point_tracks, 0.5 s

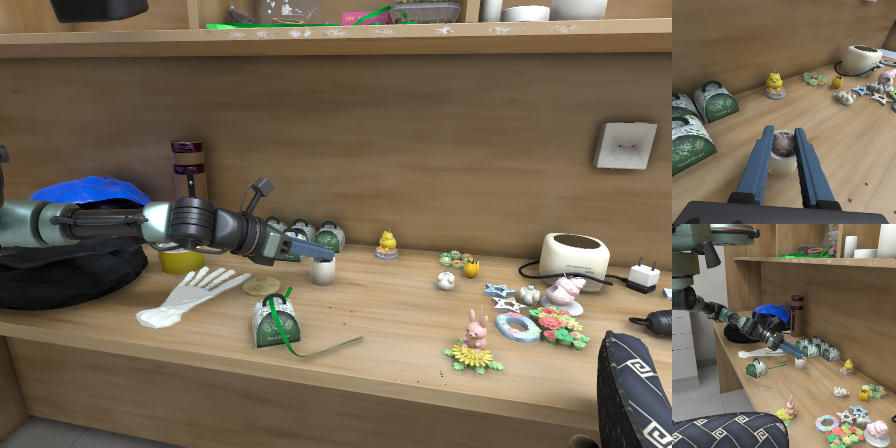R -26 50 708, 74 22 63, 58 26 -77, 25. Camera 330, 1 -95 -31
0: (264.7, 237.8, 0.632)
1: (314.3, 246.6, 0.725)
2: (327.6, 254.4, 0.690)

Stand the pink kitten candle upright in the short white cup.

0: (264.8, 238.9, 0.632)
1: (311.9, 246.2, 0.732)
2: (330.3, 257.0, 0.684)
